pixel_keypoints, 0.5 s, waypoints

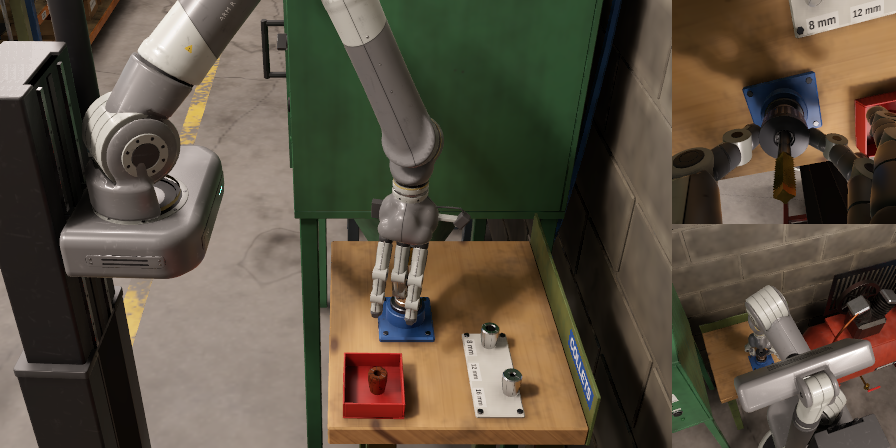R 125 95 1499, 0 82 57, -28 54 -79, 46, tips 0 -36 176, 30 98 176, 0 34 178, -30 94 176. Camera 1028, 0 -83 -56

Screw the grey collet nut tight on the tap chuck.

R572495500577567493561588506t500524493i500500500m500465487r500500500
